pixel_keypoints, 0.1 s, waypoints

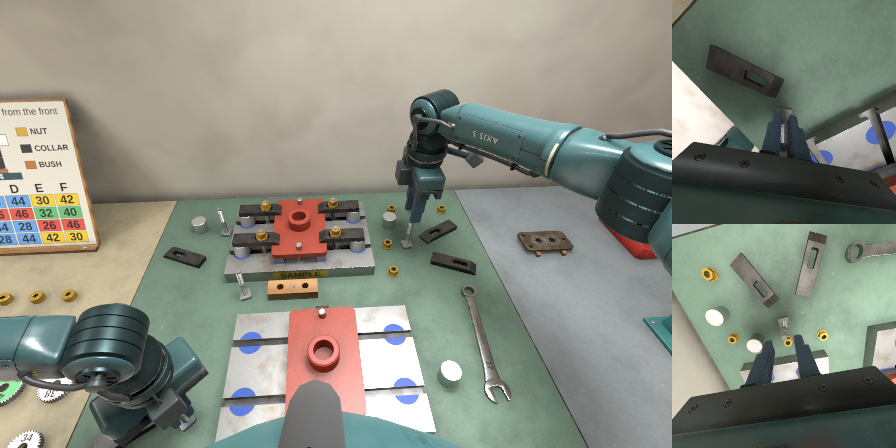R 157 -27 669, 0 72 69, 9 69 -72, 28. L -220 266 463, 0 72 69, 68 -51 53, 9. Base. Camera 1406, 0 -72 -69

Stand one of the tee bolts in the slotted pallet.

R586403500 L304698425348747437335768441 B499500500
